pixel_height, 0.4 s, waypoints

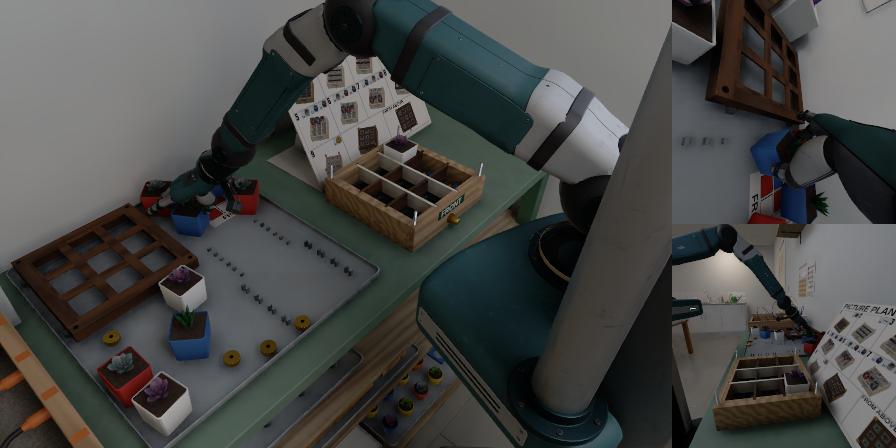R -275 673 839, 6 90 42, -100 5 3, 70, tips 16 41 123, 27 143 97, 4 108 125. Base. Camera 730, -1 65 76, 100 1 0

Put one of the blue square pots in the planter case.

R198187110500500500485t500507498i500500500m501493501 B500500500
